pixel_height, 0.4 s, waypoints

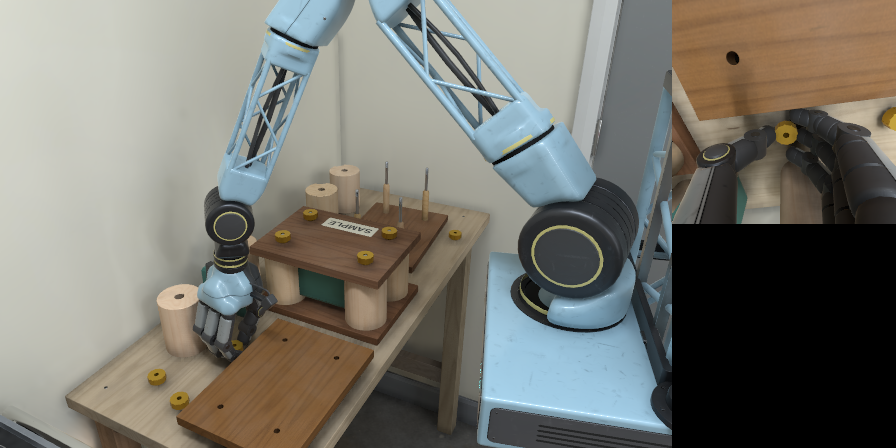R -214 726 907, -7 100 3, -63 -2 -77, 25, tips 0 -22 176, 30 15 176, 0 26 179, -30 14 176. Base. Camera 754, -1 47 88, 100 3 0

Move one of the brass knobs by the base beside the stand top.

R234341025500500500484t500508497i500499500m500487496r500500500
